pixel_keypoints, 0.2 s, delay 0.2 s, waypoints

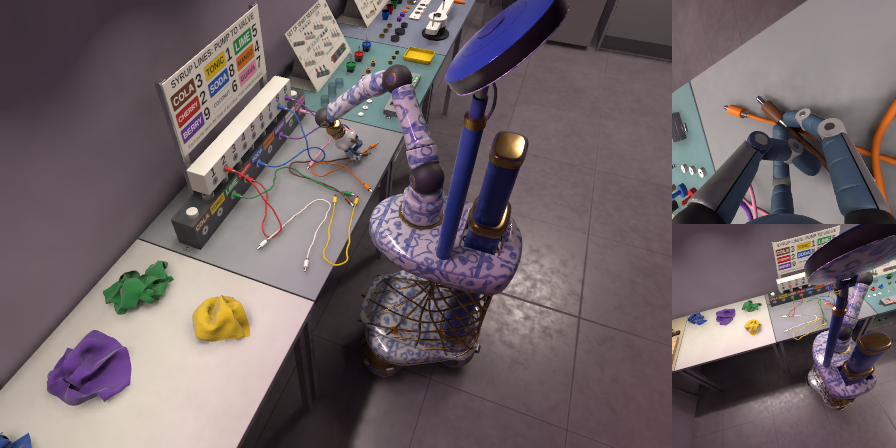R 93 -284 2010, 53 43 73, -79 56 24, 15, tips 0 28 103, 11 1 145, -8 -1 144. Base. Camera 2169, -1 -67 -74

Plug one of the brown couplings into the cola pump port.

R506363488524386490519392488t500500500i484498492m515499492 B500500500
